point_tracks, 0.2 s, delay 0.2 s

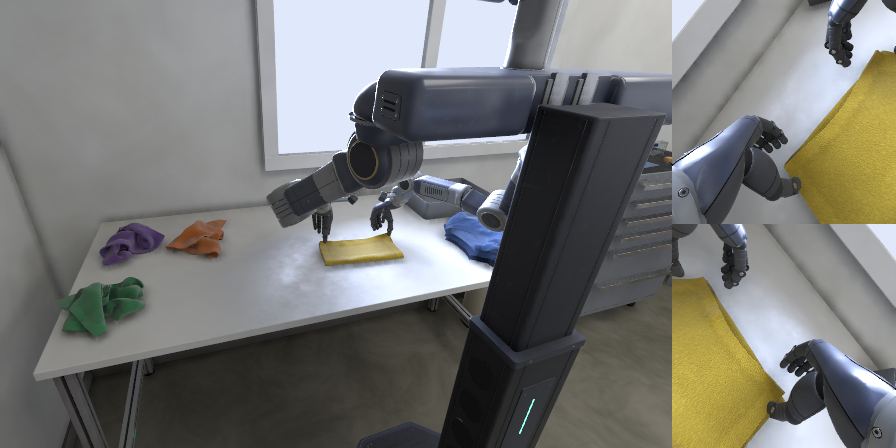R 172 21 1379, 3 92 38, -61 -28 74, 54, tips 15 12 125, 21 81 126, 4 82 125, -12 82 122, -27 84 109. L -36 40 1322, -5 93 37, -5 37 -93, 54, tips 15 -12 124, 21 -81 125, 4 -81 125, -13 -82 122, -27 -84 109. Base. Camera 1491, 4 -89 -46
0: (381.7, 198.2, 1.333)
1: (388.2, 231.7, 1.352)
2: (374.1, 225.9, 1.406)
3: (0.015, 0.012, 0.125)
4: (0.021, 0.081, 0.126)
5: (0.004, 0.082, 0.125)
6: (-0.012, 0.082, 0.122)
7: (-0.027, 0.084, 0.109)
10: (326.4, 202.5, 1.278)
11: (324.2, 238.4, 1.288)
12: (325.7, 230.3, 1.357)
13: (0.015, -0.012, 0.124)
14: (0.021, -0.081, 0.125)
15: (0.004, -0.081, 0.125)
16: (-0.013, -0.082, 0.122)
17: (-0.027, -0.084, 0.109)
base: (0.000, 0.000, 0.000)

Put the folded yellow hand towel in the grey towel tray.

0: (380.7, 200.8, 1.329)
1: (385.2, 234.0, 1.353)
2: (373.6, 228.1, 1.401)
3: (0.015, 0.017, 0.124)
4: (0.021, 0.078, 0.125)
5: (0.004, 0.079, 0.125)
6: (-0.012, 0.079, 0.122)
7: (-0.027, 0.081, 0.109)
10: (329.5, 204.1, 1.281)
11: (327.5, 238.8, 1.302)
12: (328.9, 232.1, 1.355)
13: (0.016, -0.027, 0.123)
14: (0.021, -0.073, 0.124)
15: (0.004, -0.076, 0.125)
16: (-0.013, -0.079, 0.122)
17: (-0.027, -0.081, 0.109)
